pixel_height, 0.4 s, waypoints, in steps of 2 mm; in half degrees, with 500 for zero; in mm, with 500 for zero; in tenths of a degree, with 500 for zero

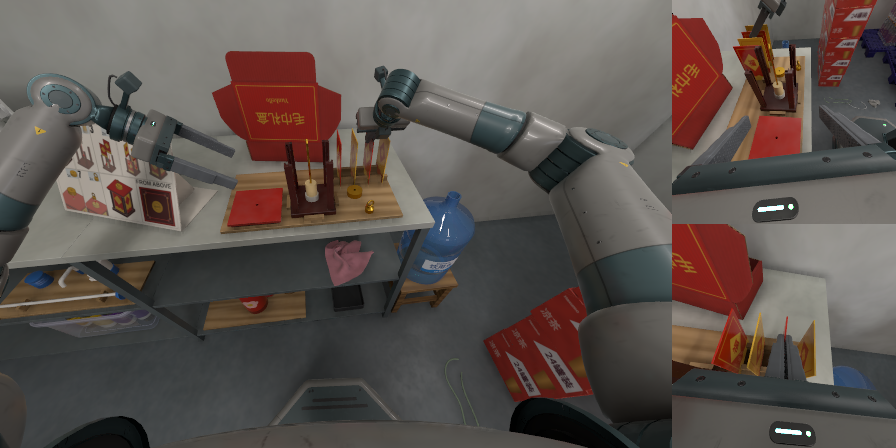R 108 351 684, -8 72 69, 99 0 12, 2. L -256 308 463, 72 64 25, 33 0 -94, 128. Base. Camera 1350, 0 74 67, 100 0 0

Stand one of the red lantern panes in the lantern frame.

R370122523499500500498 L228165521501500500500 B500500500
